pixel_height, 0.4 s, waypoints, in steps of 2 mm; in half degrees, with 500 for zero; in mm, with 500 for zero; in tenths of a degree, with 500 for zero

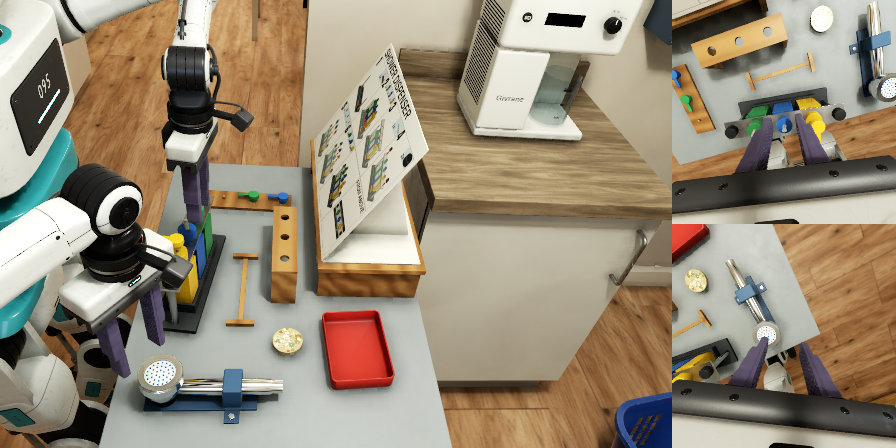R -203 625 433, 0 100 0, -52 0 -85, 50. L -181 620 734, -1 100 -1, -8 -1 -100, 36. Base. Camera 1638, 7 65 75, 100 -10 0

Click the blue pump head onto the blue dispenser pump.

R137349507500500500500 L242187487501493500508 B500500500
